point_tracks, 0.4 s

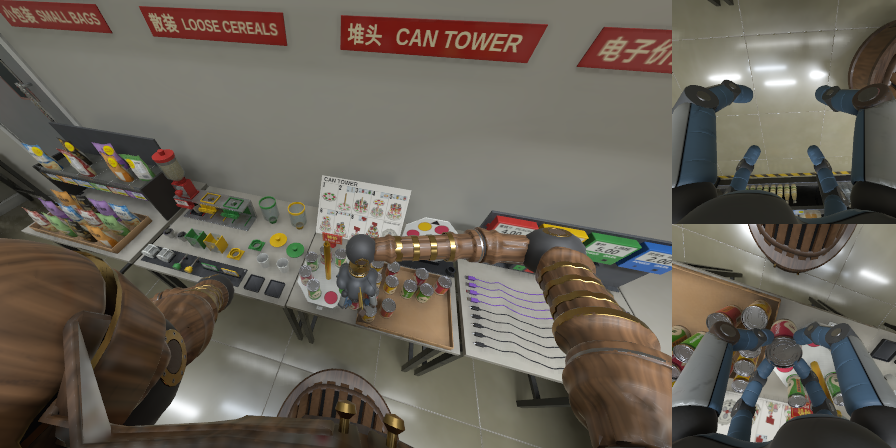R 67 251 791, 1 65 76, -73 -51 45, 46, tips 0 -33 177, 32 0 178, 0 32 177, -33 0 177. L -749 477 785, 0 65 76, 89 -34 29, 120, tips 0 70 179, 69 0 179, 0 -69 179, -69 0 179. Base. Camera 934, 0 -65 -76
0: (356.3, 278.2, 0.700)
1: (361.4, 300.3, 0.776)
2: (347.0, 288.1, 0.805)
3: (0.000, -0.033, 0.177)
4: (0.032, 0.000, 0.178)
5: (0.000, 0.032, 0.177)
6: (-0.033, 0.000, 0.177)
10: (92.9, 351.8, 0.693)
11: (143.9, 348.9, 0.805)
12: (97.1, 369.7, 0.764)
13: (0.000, 0.070, 0.179)
14: (0.069, 0.000, 0.179)
15: (0.000, -0.069, 0.179)
16: (-0.069, 0.000, 0.179)
base: (0.000, 0.000, 0.000)

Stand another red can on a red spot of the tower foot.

0: (333.0, 272.1, 0.763)
1: (337.0, 292.8, 0.840)
2: (329.9, 282.2, 0.868)
3: (0.000, -0.017, 0.170)
4: (0.006, 0.000, 0.164)
5: (0.000, 0.008, 0.165)
6: (-0.007, 0.000, 0.164)
10: (92.9, 351.8, 0.694)
11: (144.0, 348.8, 0.805)
12: (97.0, 369.8, 0.764)
14: (0.070, 0.000, 0.179)
15: (0.000, -0.070, 0.179)
16: (-0.070, 0.000, 0.179)
